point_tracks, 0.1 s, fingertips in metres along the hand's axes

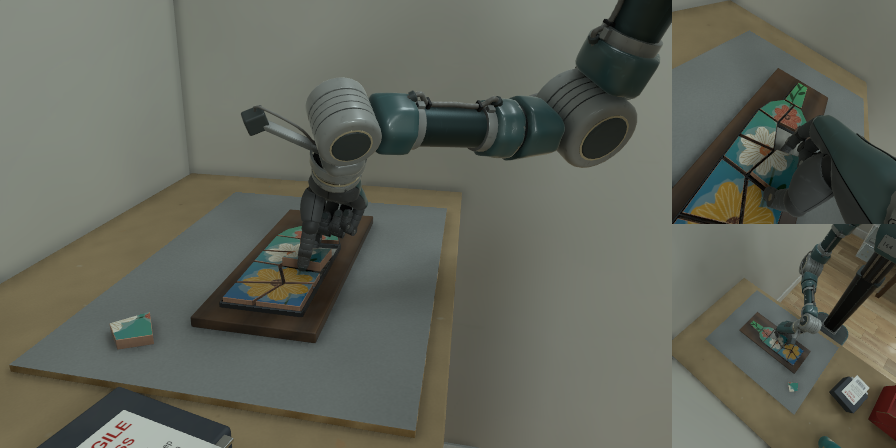R -35 38 755, -24 92 31, 18 -27 95, 31, tips 16 14 124, 16 75 125, 6 45 63, -10 43 56, -22 42 51. Base. Camera 354, 0 -93 -36
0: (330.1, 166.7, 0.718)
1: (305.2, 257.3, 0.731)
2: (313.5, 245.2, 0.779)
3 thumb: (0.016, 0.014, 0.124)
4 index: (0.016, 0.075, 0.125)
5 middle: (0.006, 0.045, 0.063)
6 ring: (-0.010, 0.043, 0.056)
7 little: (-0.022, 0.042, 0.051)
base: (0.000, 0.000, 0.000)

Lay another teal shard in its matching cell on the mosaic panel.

0: (330.0, 167.7, 0.718)
1: (306.6, 256.4, 0.739)
2: (312.4, 247.7, 0.773)
3 thumb: (0.017, 0.023, 0.124)
4 index: (0.016, 0.066, 0.124)
7 little: (-0.021, 0.041, 0.051)
